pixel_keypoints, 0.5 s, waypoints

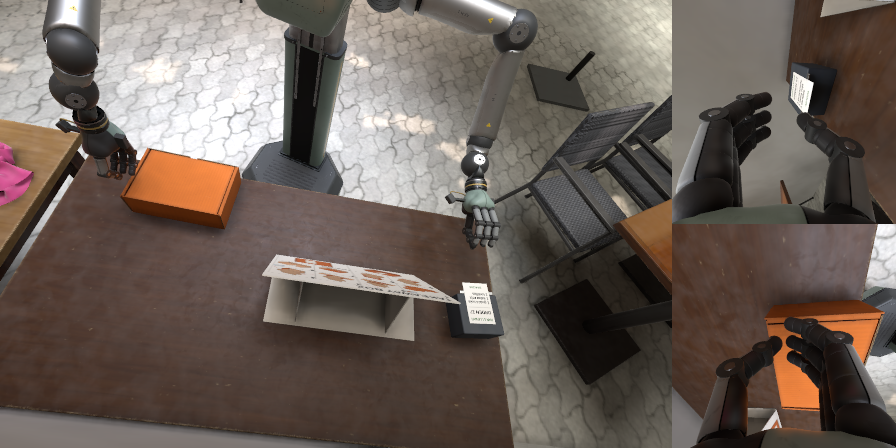R -556 -135 808, -18 55 82, 13 -81 57, 3, tips 0 -11 145, 23 10 146, 0 10 146, -23 9 146. L 397 50 880, -6 97 -23, -15 22 96, 29, tips 0 24 145, 23 -22 146, 0 -22 147, -23 -23 146. Base. Camera 883, 16 -46 -87

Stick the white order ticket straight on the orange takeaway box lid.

R265365501281427497288414503t500499500i500500500m500500500r500500500 L635486530632548534643545527t500500500i500500500m500499500r500501499 B500500500
